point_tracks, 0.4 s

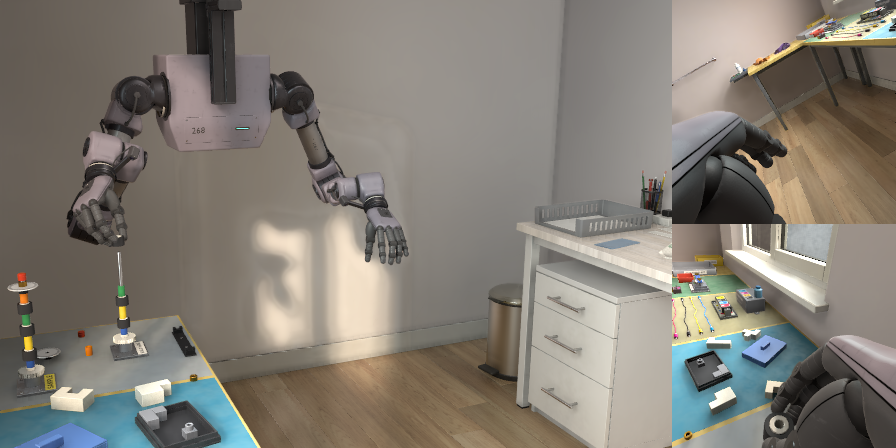R -449 25 1523, 47 88 -2, -38 19 -90, 19, tips 15 30 124, 22 65 125, 5 64 126, -12 43 56, -28 40 51. L 107 89 1922, -7 100 -4, -38 1 93, 96, tips 15 12 123, 26 -105 124, 5 -106 125, -16 -106 122, -40 -102 103. Base. Camera 1379, 0 -97 -22
0: (88.5, 183.3, 1.525)
1: (121.9, 233.1, 1.541)
2: (109.5, 236.9, 1.506)
3: (0.015, 0.030, 0.124)
4: (0.022, 0.065, 0.125)
5: (0.005, 0.064, 0.126)
6: (-0.012, 0.043, 0.056)
7: (-0.028, 0.040, 0.051)
10: (379.2, 211.2, 1.927)
11: (367.0, 256.9, 1.975)
12: (386.1, 258.2, 1.868)
13: (0.015, 0.012, 0.123)
14: (0.026, -0.105, 0.124)
15: (0.005, -0.106, 0.125)
16: (-0.016, -0.106, 0.122)
17: (-0.040, -0.102, 0.103)
base: (0.000, 0.000, 0.000)

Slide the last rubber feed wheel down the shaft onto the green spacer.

0: (89.7, 184.0, 1.524)
1: (120.2, 234.8, 1.534)
2: (112.6, 237.1, 1.511)
3: (0.016, 0.042, 0.121)
4: (0.022, 0.060, 0.124)
5: (0.005, 0.057, 0.123)
7: (-0.027, 0.040, 0.051)
10: (379.0, 211.3, 1.927)
11: (366.7, 256.9, 1.976)
12: (385.8, 258.3, 1.868)
